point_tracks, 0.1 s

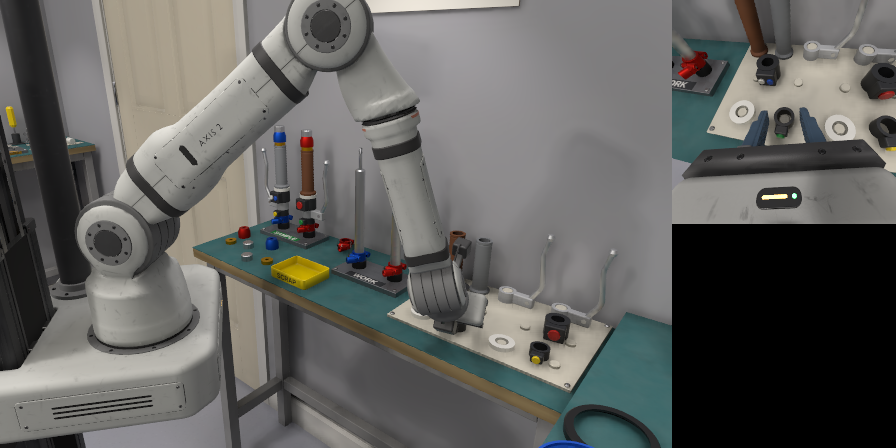R 219 164 892, 35 33 88, 90 15 -41, 44. Camera 499, 0 -94 -35
0: (446.6, 300.8, 0.786)
1: (439.0, 309.6, 0.905)
2: (474.5, 317.8, 0.878)

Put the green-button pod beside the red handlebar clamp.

0: (446.8, 305.5, 0.796)
1: (439.4, 313.6, 0.915)
2: (474.5, 321.9, 0.888)
